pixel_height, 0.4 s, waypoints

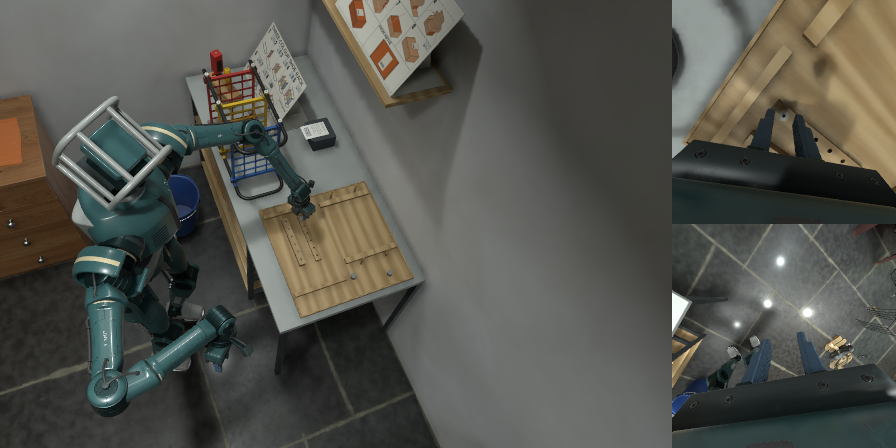R -122 1488 376, -1 96 -27, -28 -26 -93, 36. L 111 1798 1071, 10 99 12, 77 0 -64, 26. Base. Camera 1854, 12 86 50, 99 -14 0

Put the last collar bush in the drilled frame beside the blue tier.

R221361366 L301216035 B500500500
